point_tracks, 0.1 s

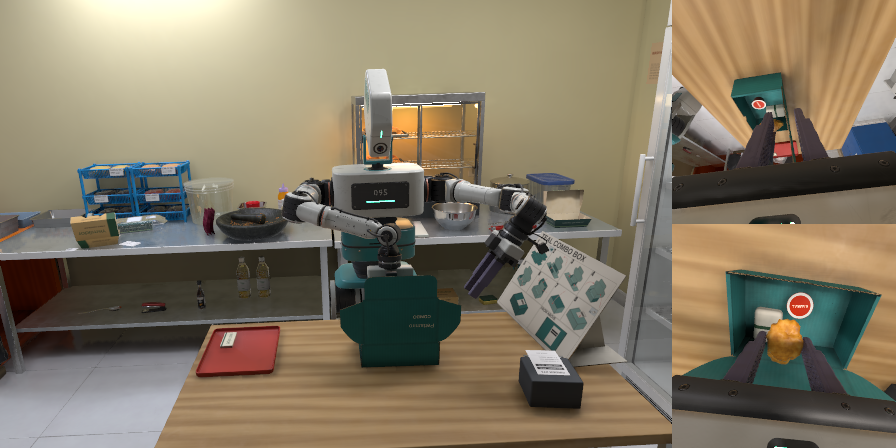R 160 287 1379, 3 99 12, 100 -3 -1, 55. L 370 178 1284, -52 82 23, 0 28 -96, 33. Base. Camera 768, -3 -96 -27
0: (389.1, 281.1, 1.365)
1: (377.1, 321.8, 1.379)
2: (402.8, 321.0, 1.378)
10: (497.8, 253.1, 1.256)
11: (474.0, 292.7, 1.259)
12: (468.6, 284.8, 1.309)
base: (0.000, 0.000, 0.000)

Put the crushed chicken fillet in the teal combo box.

0: (410.0, 283.1, 1.359)
1: (398.4, 324.1, 1.372)
2: (423.4, 323.2, 1.371)
10: (497.9, 253.2, 1.256)
11: (474.0, 292.8, 1.259)
12: (468.6, 284.9, 1.310)
